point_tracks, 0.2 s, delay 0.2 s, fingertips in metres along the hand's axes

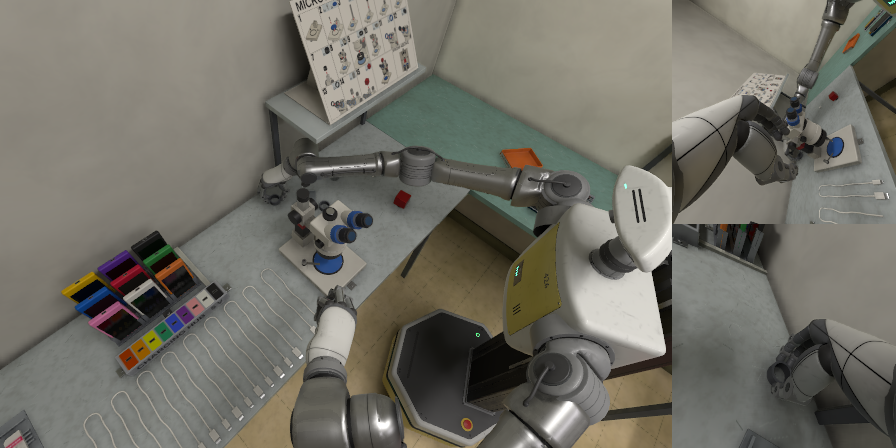R -218 -92 1206, -10 55 83, -99 4 -14, 31, tips 15 26 134, 26 73 135, 6 73 135, -11 44 64. L -16 182 666, -27 3 96, -39 91 -14, 48, tips 13 -19 134, 25 -83 135, 7 -83 135, -11 -44 71. Base. Camera 995, 7 -55 -83
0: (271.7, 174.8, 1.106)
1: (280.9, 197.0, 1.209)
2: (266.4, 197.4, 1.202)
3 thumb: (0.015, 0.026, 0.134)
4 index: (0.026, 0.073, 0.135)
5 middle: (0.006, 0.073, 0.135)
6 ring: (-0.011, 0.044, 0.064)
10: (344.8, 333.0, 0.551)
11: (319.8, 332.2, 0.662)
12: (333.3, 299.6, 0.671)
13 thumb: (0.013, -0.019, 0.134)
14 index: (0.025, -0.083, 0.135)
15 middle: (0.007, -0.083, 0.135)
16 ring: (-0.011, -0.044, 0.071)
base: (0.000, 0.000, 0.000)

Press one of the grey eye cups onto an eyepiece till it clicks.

0: (285.6, 176.8, 1.064)
1: (288.2, 196.1, 1.173)
2: (277.7, 196.4, 1.164)
3 thumb: (0.016, 0.045, 0.130)
4 index: (0.025, 0.064, 0.133)
5 middle: (0.006, 0.064, 0.132)
6 ring: (-0.011, 0.045, 0.061)
10: (345.2, 332.6, 0.551)
11: (320.2, 331.9, 0.662)
12: (333.6, 299.4, 0.671)
13 thumb: (0.013, -0.018, 0.134)
15 middle: (0.007, -0.082, 0.135)
